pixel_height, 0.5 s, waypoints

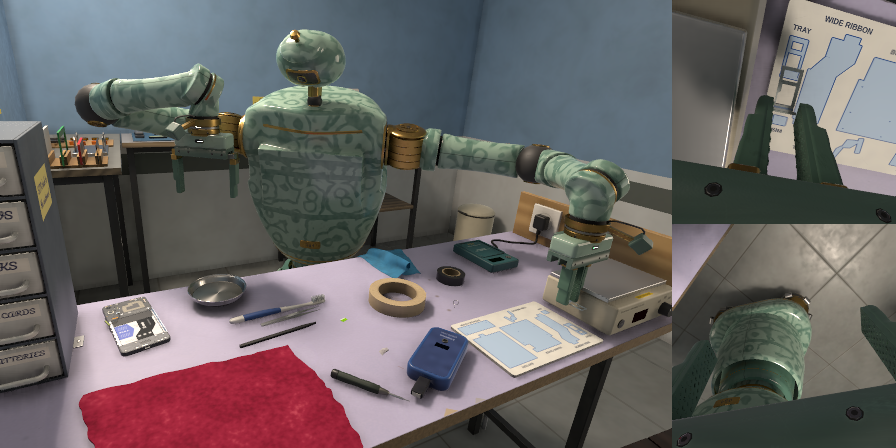R -269 243 855, -1 100 0, -99 -1 13, 110. L 451 362 665, 1 100 -1, -88 0 -47, 18. Base. Camera 419, 2 34 94, 100 -5 0

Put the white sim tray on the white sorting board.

R206188176 L567313024500503501499 B500500500
